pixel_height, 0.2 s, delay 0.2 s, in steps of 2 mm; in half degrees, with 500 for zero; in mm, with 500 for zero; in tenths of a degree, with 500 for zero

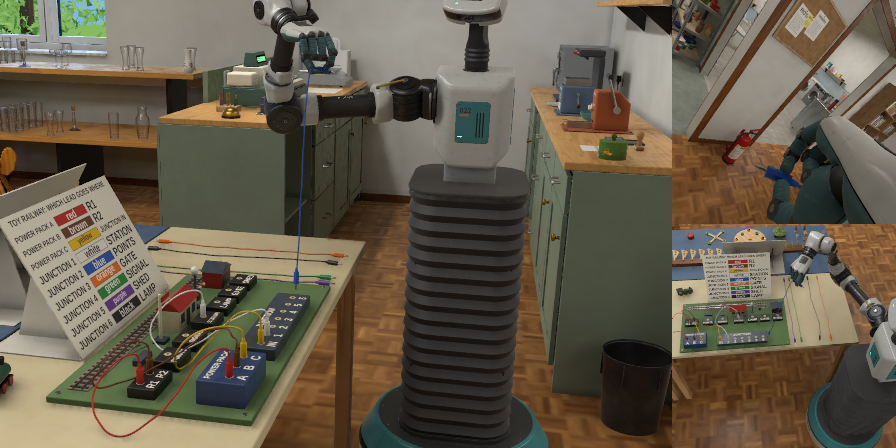R -25 145 1807, 26 92 -30, 60 -40 -70, 1, tips 19 35 106, 20 56 107, 6 45 63, -10 43 56, -22 42 51. Base. Camera 1416, 1 26 96, 100 -2 0

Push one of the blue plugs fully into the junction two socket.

R322073635500500500499t501507498i501493495m500500500r500500500l500499501 B500500500
